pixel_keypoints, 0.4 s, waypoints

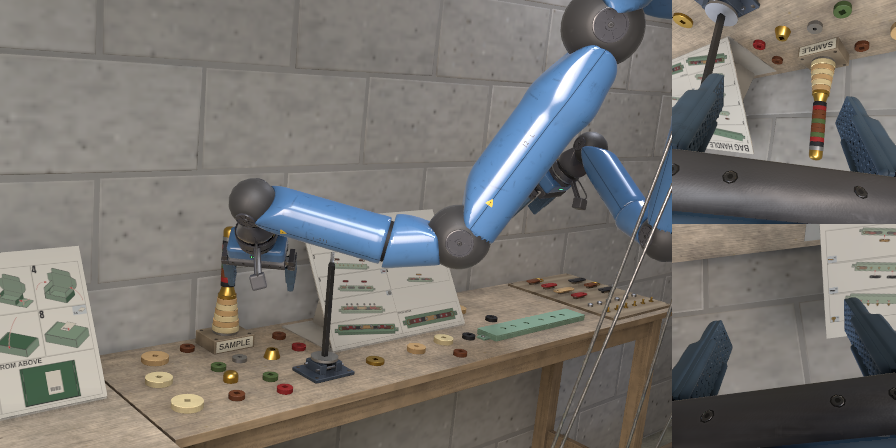R 451 -37 1944, -53 59 60, -70 9 -71, 94. L -132 97 1433, -1 58 81, -99 -9 5, 94. Base. Camera 622, 8 -98 -20

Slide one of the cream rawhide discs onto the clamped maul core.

R719428500697472500672479500 L412527497390575502452584498
